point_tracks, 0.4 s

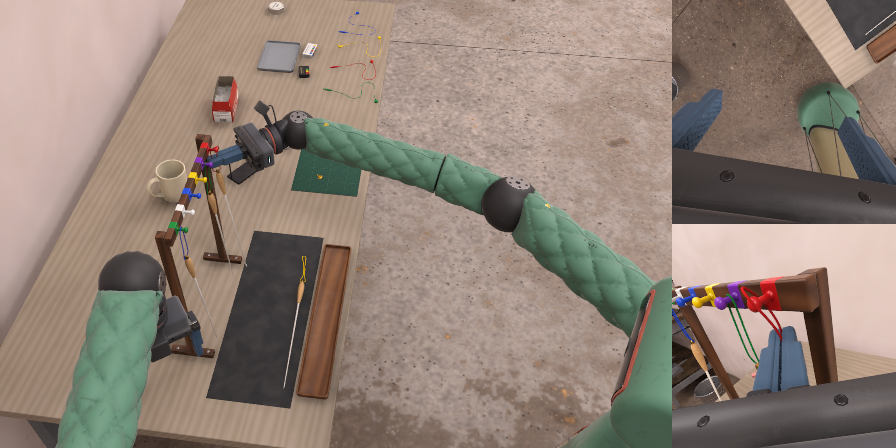R -266 -137 1512, -87 37 -33, -50 -64 58, 0. L -275 220 1093, 0 67 74, 87 -37 33, 110. Camera 1398, 0 -67 -74
0: (262.6, 142.0, 1.552)
1: (215.0, 163.0, 1.506)
2: (211.3, 157.6, 1.517)
10: (145.1, 319.2, 1.004)
11: (199.2, 344.8, 1.115)
12: (120.8, 380.6, 1.072)

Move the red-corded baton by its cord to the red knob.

0: (260.7, 145.6, 1.554)
1: (213.1, 166.6, 1.509)
2: (209.4, 161.1, 1.520)
10: (145.1, 319.3, 1.004)
11: (199.1, 344.8, 1.115)
12: (120.8, 380.6, 1.072)
